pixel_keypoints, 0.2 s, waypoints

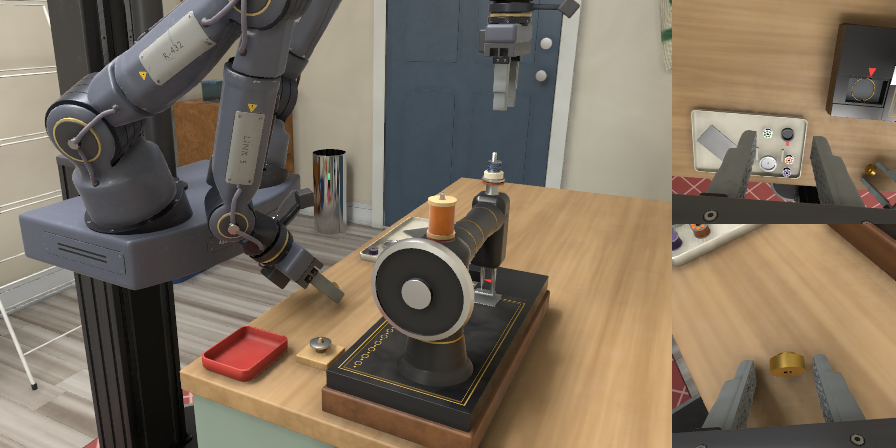R -14 105 980, 61 55 56, 51 27 -82, 44. L 277 -202 985, 2 95 32, -49 28 -82, 42. Base. Camera 434, -1 -95 -32

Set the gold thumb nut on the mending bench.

R443537496484587492500605501 L672201500661319500671312500 B500500500
